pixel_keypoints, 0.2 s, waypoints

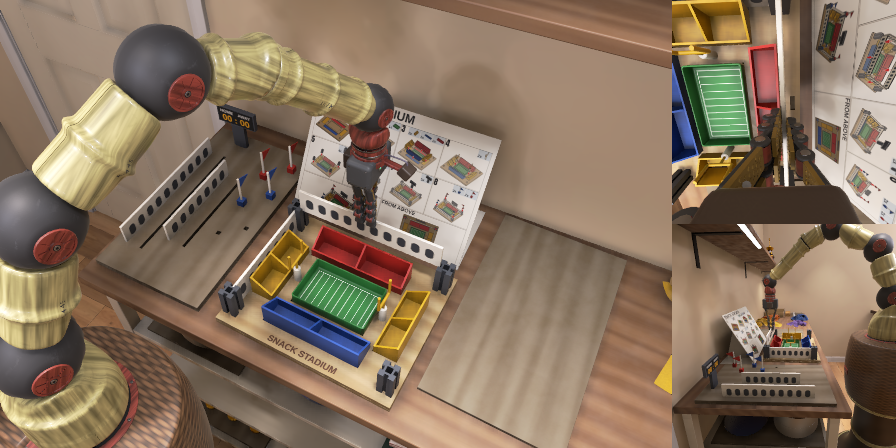R 65 -19 1237, 3 65 76, 49 -67 56, 5. Base. Camera 1085, -1 -65 -76

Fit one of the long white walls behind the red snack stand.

R532425501529491503533482500
